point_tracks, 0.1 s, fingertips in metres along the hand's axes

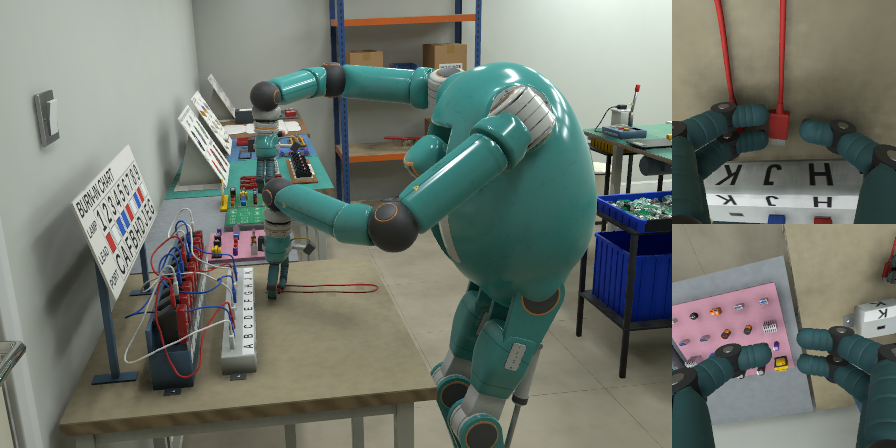R -167 -78 1710, 0 96 29, -4 28 -96, 19, tips 0 -18 129, 12 18 131, -12 18 131. L -136 154 1547, -7 92 38, -8 37 -92, 23, tips 0 20 129, 12 -19 130, -12 -19 131. Base. Camera 587, -4 -96 -29
0: (266.0, 143.2, 1.675)
1: (268.6, 189.5, 1.728)
2: (266.5, 193.3, 1.691)
3 thumb: (0.000, -0.018, 0.129)
4 index: (0.012, 0.018, 0.131)
5 middle: (-0.012, 0.018, 0.131)
10: (276.3, 242.9, 1.502)
11: (272.8, 296.4, 1.528)
12: (275.9, 287.5, 1.567)
13 thumb: (0.000, 0.020, 0.129)
14 index: (0.012, -0.019, 0.130)
15 middle: (-0.012, -0.019, 0.131)
base: (0.000, 0.000, 0.000)

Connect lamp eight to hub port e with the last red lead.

0: (266.0, 143.2, 1.676)
1: (268.6, 189.5, 1.728)
2: (266.5, 193.3, 1.691)
4 index: (0.012, 0.017, 0.131)
5 middle: (-0.012, 0.017, 0.131)
10: (275.7, 244.6, 1.491)
11: (272.1, 298.4, 1.517)
12: (275.2, 289.3, 1.556)
13 thumb: (0.000, 0.021, 0.129)
14 index: (0.012, -0.020, 0.130)
15 middle: (-0.012, -0.020, 0.130)
